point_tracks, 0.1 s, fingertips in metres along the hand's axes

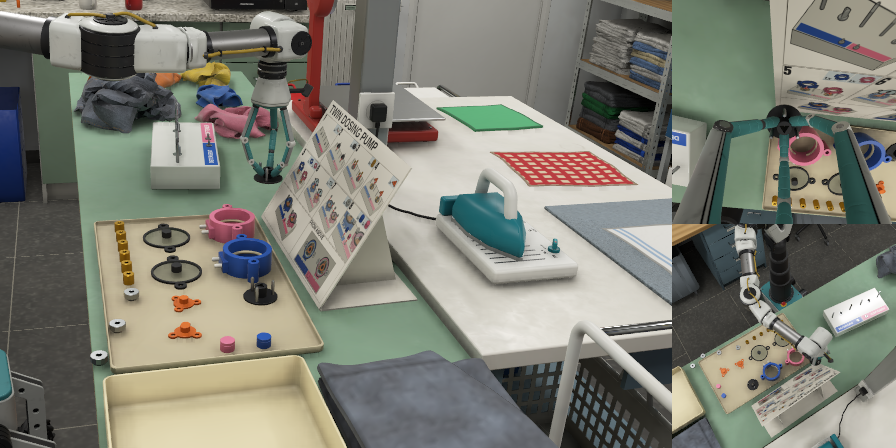R -144 -116 1807, -7 91 40, -9 39 -92, 16, tips 0 -14 199, 12 8 199, -13 8 199. Base. Camera 752, 7 -91 -40
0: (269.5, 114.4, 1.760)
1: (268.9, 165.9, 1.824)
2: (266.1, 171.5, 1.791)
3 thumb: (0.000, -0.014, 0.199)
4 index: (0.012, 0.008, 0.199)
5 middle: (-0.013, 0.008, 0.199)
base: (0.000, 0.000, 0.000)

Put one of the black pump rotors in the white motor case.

0: (269.4, 114.5, 1.759)
1: (268.2, 167.1, 1.817)
2: (266.6, 170.4, 1.797)
3 thumb: (0.000, -0.009, 0.198)
4 index: (0.005, 0.004, 0.197)
5 middle: (-0.005, 0.004, 0.197)
base: (0.004, 0.022, 0.010)
